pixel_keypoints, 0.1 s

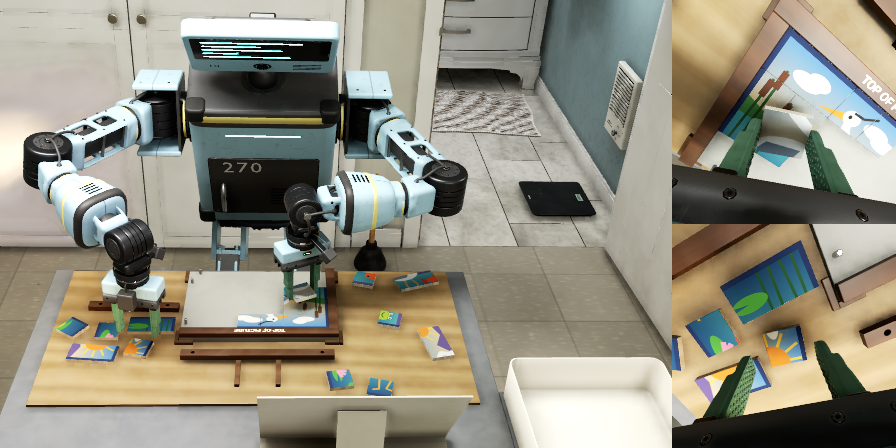R -397 208 1713, -4 84 54, 98 14 -13, 63. L -74 138 1830, -3 84 54, -89 22 -40, 47. Base. Camera 1173, 4 -84 -54

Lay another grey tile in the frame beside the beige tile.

R297581500 L441529499427601503455598494 B500500500
